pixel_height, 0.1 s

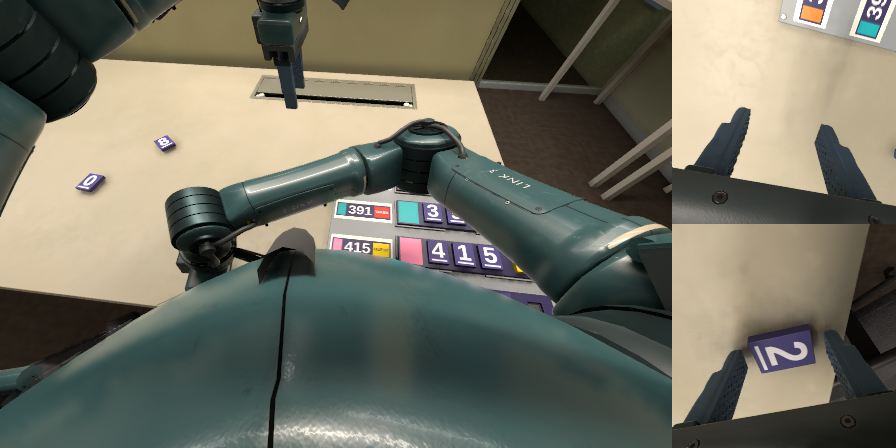R -211 431 147, -27 96 -2, 7 0 -100, 68. L -76 243 445, 0 100 1, -12 1 -99, 58. Base. Head -8 58. Camera 450, 0 85 53, 100 0 0

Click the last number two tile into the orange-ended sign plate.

R221280019500500500460 B500500500
